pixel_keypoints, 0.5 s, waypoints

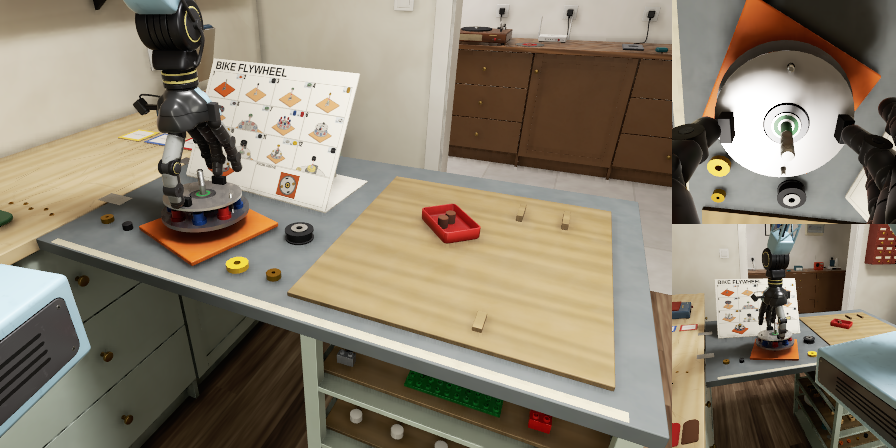R -263 -85 927, 3 87 49, 32 -47 82, 116, tips 0 -72 176, 30 94 176, 0 67 178, -30 94 176. Camera 474, -2 -88 -48

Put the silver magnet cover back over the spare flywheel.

R355342500347453507381416494t500518501i500501500m500470499r500500500
